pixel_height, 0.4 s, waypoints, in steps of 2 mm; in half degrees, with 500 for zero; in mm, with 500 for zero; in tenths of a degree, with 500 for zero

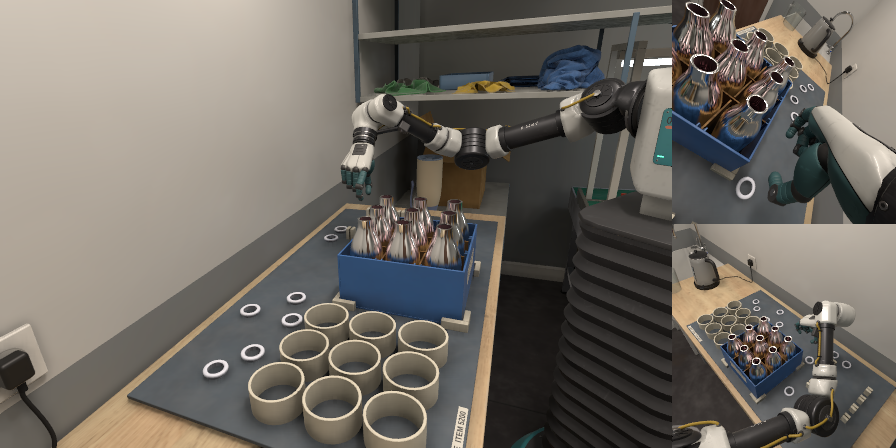R 58 316 1016, -1 100 -4, -34 -4 -94, 34, tips 16 13 114, 16 80 114, 6 43 74, -10 40 66, -21 39 59. Base. Camera 1409, -2 36 93, 100 5 0

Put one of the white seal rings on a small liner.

R358225499504505500495t500504497i500495497m500500497r500500498l500500498
